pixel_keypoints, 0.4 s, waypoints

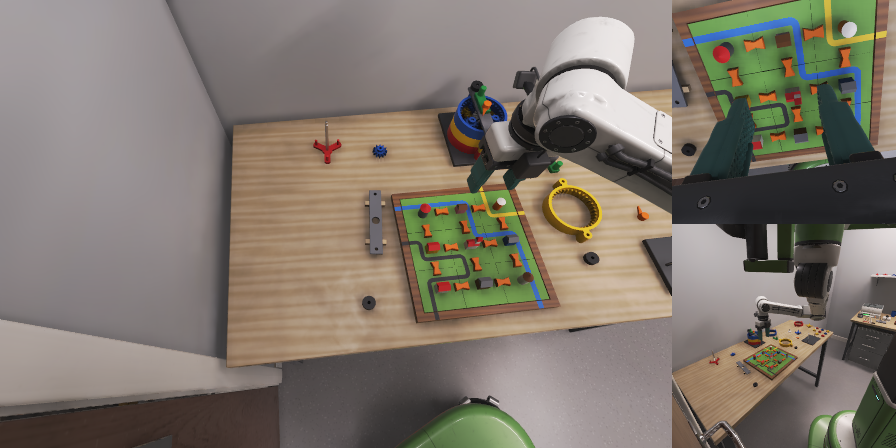R 261 -72 554, 0 41 91, 99 -10 5, 52. Base. Head -30 65. Camera 646, 0 -42 -91

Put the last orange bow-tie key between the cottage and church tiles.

R681324520616405515673398517 B500500500 E500499
